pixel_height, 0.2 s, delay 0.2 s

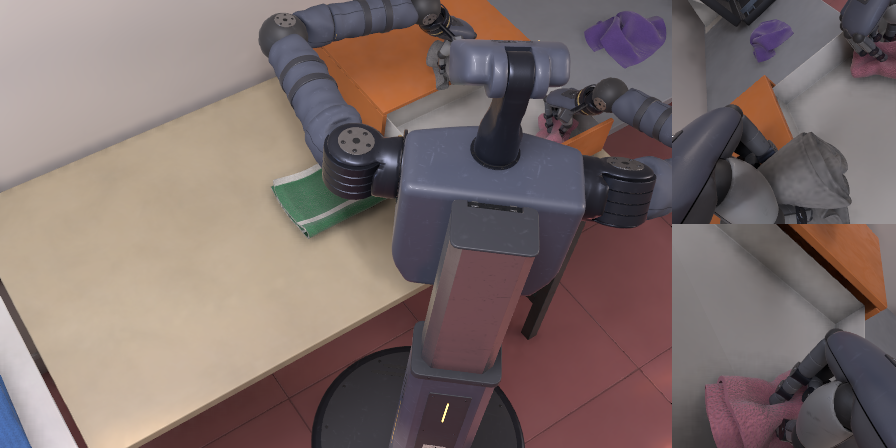R 564 1560 1437, 0 100 0, -54 0 84, 4, tips 1 27 123, 18 47 124, 7 45 63, -10 43 56, -22 41 51. L 326 1431 1506, 0 100 0, -84 0 -54, 13, tips 17 -14 124, 19 -39 121, 6 -45 63, -10 -43 56, -22 -42 51. Base. Camera 1615, 4 80 59, 100 -4 0

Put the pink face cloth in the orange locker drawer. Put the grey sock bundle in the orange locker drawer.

R551126061500501500554t517468500i498552499m500498510r500497509l501498507 L453062184500500500487t500471494i504519487m500501500r500500500l501501501 B500500500
